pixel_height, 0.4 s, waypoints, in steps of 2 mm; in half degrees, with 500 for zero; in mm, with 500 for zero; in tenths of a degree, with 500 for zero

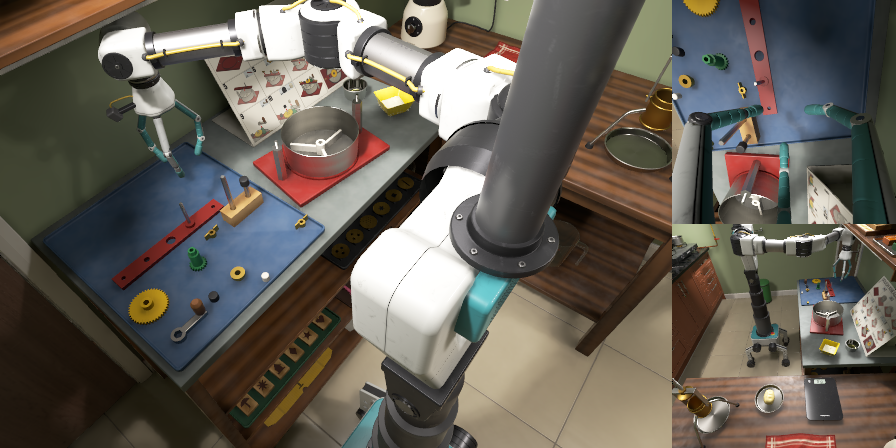R -385 688 758, 3 100 -3, -22 3 97, 72, tips 0 -43 199, 36 21 200, -36 21 199. Base. Camera 1677, -4 78 63, 100 5 0

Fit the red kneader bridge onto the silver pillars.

R160205469498439501501t500500500i500499500m500500500 B500500500
